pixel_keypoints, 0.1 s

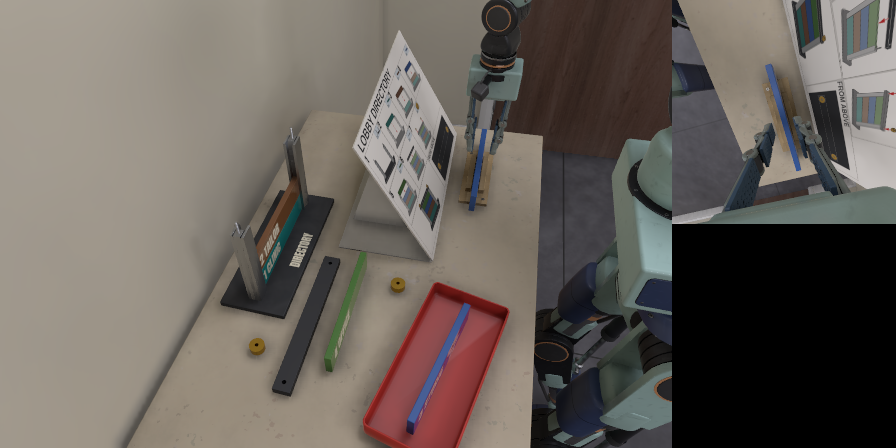R 310 -174 1109, 6 70 72, -96 -17 24, 35. Base. Camera 812, -7 -69 -72

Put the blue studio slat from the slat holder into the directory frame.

R654300507658376507633371507
